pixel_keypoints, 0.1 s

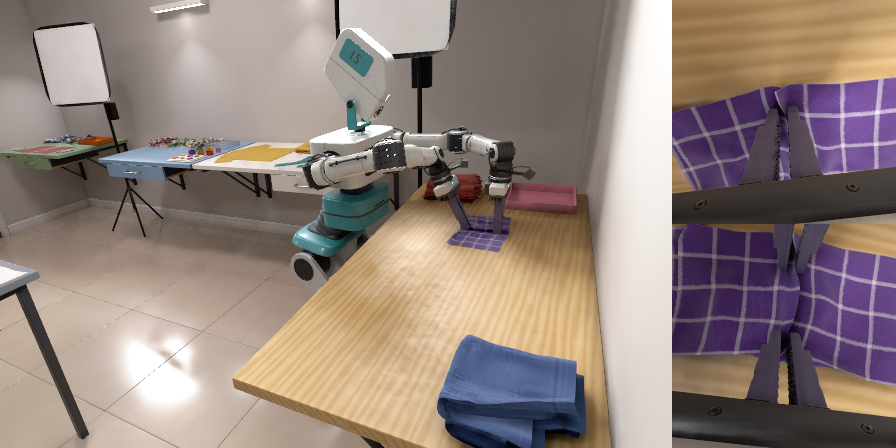R 441 3 1407, 47 87 13, -47 37 -80, 9. L 533 17 1362, 9 92 37, -47 37 -80, 10. Base. Camera 1369, -8 -92 -38

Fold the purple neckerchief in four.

R612456501627500498626504504 L662457502659510505659507499 B500500500
